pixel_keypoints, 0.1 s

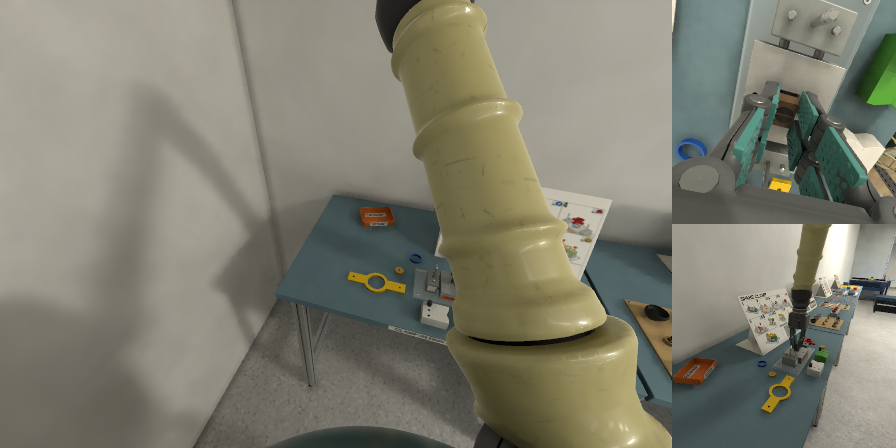R 373 155 796, 0 78 63, -30 60 -74, 19. Base. Camera 698, 0 -78 -63

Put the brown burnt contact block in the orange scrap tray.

R630521518617560511617571520 B500500500
